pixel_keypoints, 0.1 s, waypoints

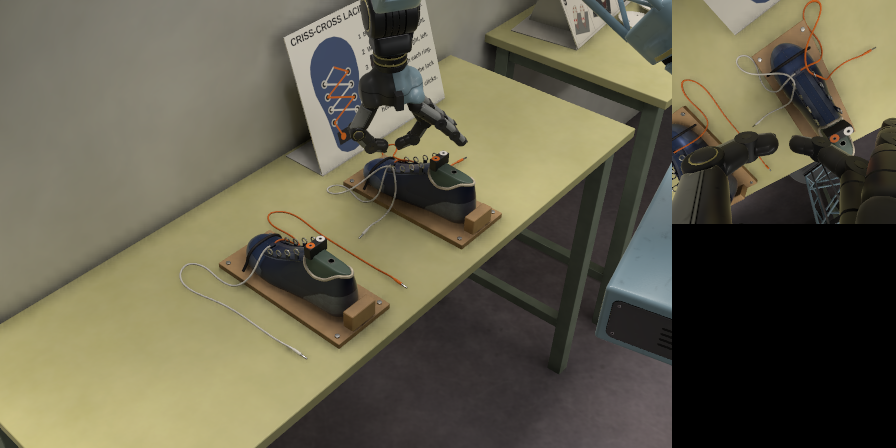R 105 -143 1634, 6 76 64, 98 -18 12, 12, tips 0 -19 158, 30 123 158, 0 16 160, -30 125 157. Base. Camera 1087, -2 -77 -63

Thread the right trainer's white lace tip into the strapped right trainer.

R528399512520473516538482505t500499500i500502499m500500500r500500500
